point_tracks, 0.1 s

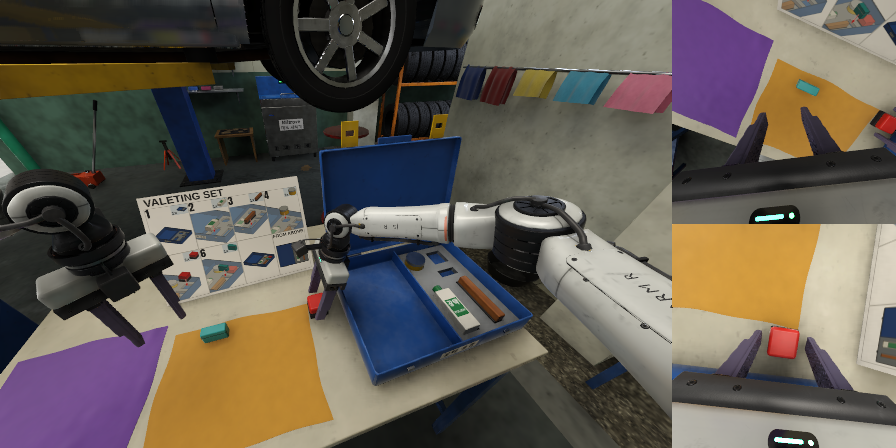R -51 207 598, -25 82 51, -30 -57 77, 74. L -323 182 408, 0 81 59, 65 -45 61, 56. Base. Camera 556, 0 -80 -59
0: (326.2, 268.0, 0.537)
1: (320.2, 315.9, 0.562)
2: (311.9, 286.6, 0.634)
10: (120.4, 279.6, 0.337)
11: (180.4, 308.4, 0.432)
12: (132.6, 338.7, 0.385)
base: (0.000, 0.000, 0.000)

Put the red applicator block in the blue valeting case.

0: (326.2, 267.9, 0.537)
1: (318.3, 309.0, 0.577)
2: (313.6, 292.2, 0.619)
